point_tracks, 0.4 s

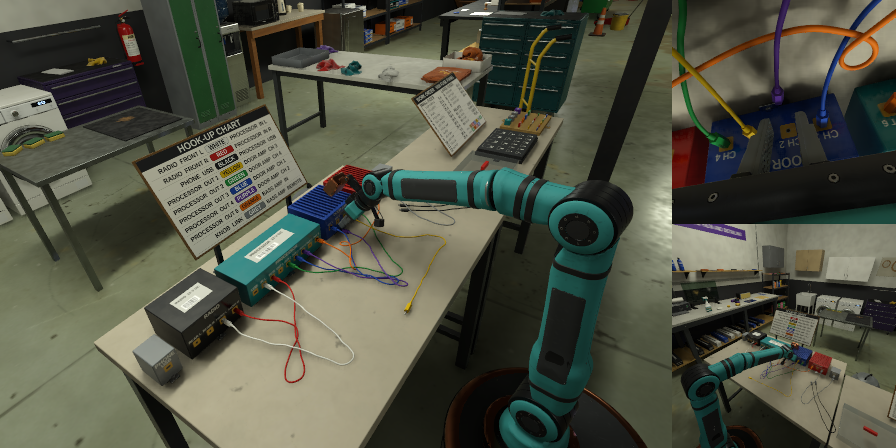R 32 -8 1355, -43 48 76, -60 48 -64, 26. Base. Camera 815, -5 -82 -57
0: (361.9, 201.8, 1.263)
1: (348.5, 217.3, 1.369)
2: (340.5, 223.8, 1.340)
base: (0.000, 0.000, 0.000)

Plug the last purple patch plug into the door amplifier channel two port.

0: (353.7, 201.4, 1.274)
1: (350.5, 222.4, 1.376)
2: (340.8, 228.3, 1.351)
